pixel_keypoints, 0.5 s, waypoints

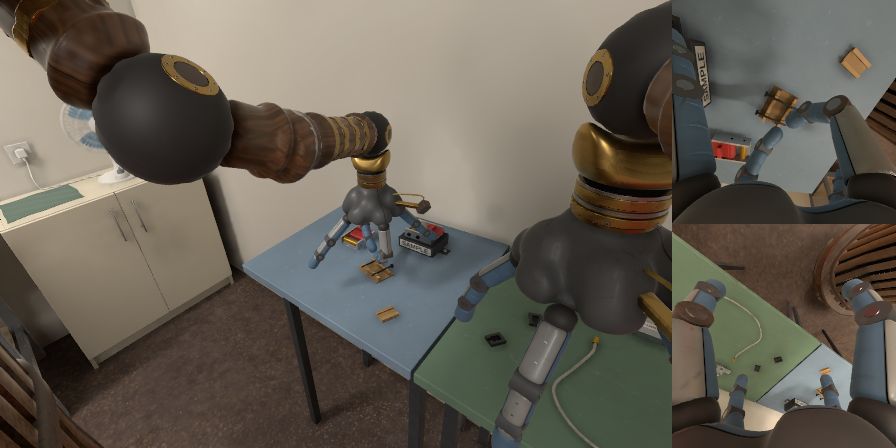R 234 147 359, 9 86 50, -64 -34 69, 195, tips 0 -110 179, 109 0 179, 0 109 179, -109 0 179. L 91 71 791, 10 86 50, 27 47 -84, 13, tips 0 16 163, 144 0 160, 0 -16 163, -146 0 158. Camera 529, -10 -86 -50

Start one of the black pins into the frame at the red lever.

R752573501856825501628628501 L542504524t500500500i504500496m500500500r500500500
